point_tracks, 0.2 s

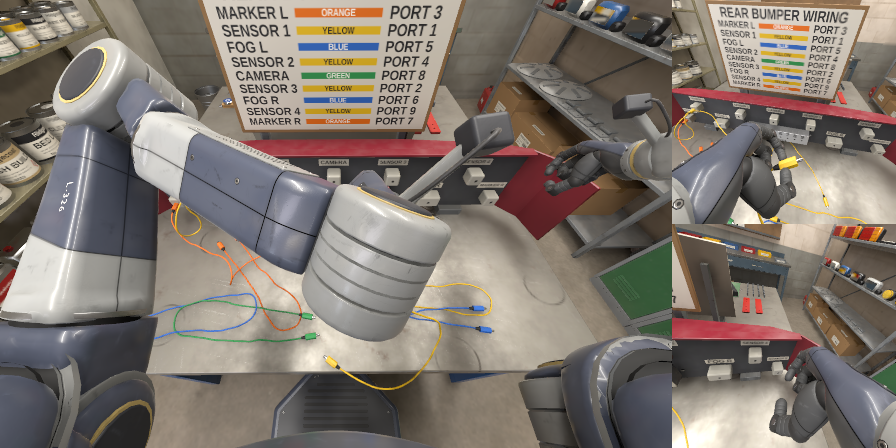R 435 -88 491, -33 42 84, 49 -69 54, 16, tips 17 25 106, 17 68 107, 7 44 74, -10 40 66, -21 39 59. L 91 -15 358, 55 26 79, 47 69 -55, 2, tips 18 -34 106, 21 -58 108, 7 -45 62, -10 -43 56, -22 -42 51. Base. Head 0 52. Camera 1435, 0 -61 -79
0: (620.6, 139.5, 0.390)
1: (542.6, 186.0, 0.482)
2: (542.9, 176.0, 0.501)
3: (0.017, 0.025, 0.106)
4: (0.017, 0.068, 0.107)
5: (0.007, 0.044, 0.074)
6: (-0.010, 0.040, 0.066)
7: (-0.021, 0.039, 0.059)
10: (357.4, 181.0, 0.263)
11: (399.3, 217.8, 0.352)
12: (390.4, 208.1, 0.364)
13: (0.018, -0.034, 0.106)
14: (0.021, -0.058, 0.108)
15: (0.007, -0.045, 0.062)
16: (-0.010, -0.043, 0.056)
17: (-0.022, -0.042, 0.051)
base: (0.000, 0.000, 0.000)
head: (-0.002, 0.908)

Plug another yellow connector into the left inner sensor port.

0: (620.9, 139.5, 0.390)
1: (542.9, 186.1, 0.482)
2: (543.2, 176.0, 0.501)
5: (0.007, 0.044, 0.073)
10: (361.0, 135.3, 0.228)
11: (418.0, 182.9, 0.309)
12: (409.5, 173.7, 0.320)
13: (0.020, -0.050, 0.097)
14: (0.022, -0.042, 0.097)
15: (0.007, -0.044, 0.063)
17: (-0.021, -0.041, 0.051)
head: (-0.005, 0.907)
